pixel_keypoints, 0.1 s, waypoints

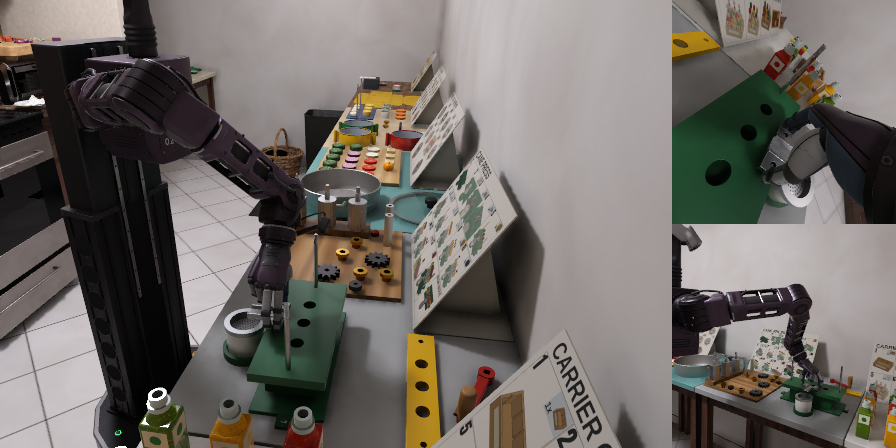R -99 151 819, -2 90 43, -15 42 -89, 62, tips 12 5 105, 20 80 107, 5 79 105, -8 35 47, -18 35 43. Base. Camera 1408, 2 -90 -43

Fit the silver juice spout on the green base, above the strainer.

R441543504447616496438650513t503535494i499484501m499481498r500499501l500500500 B500500500
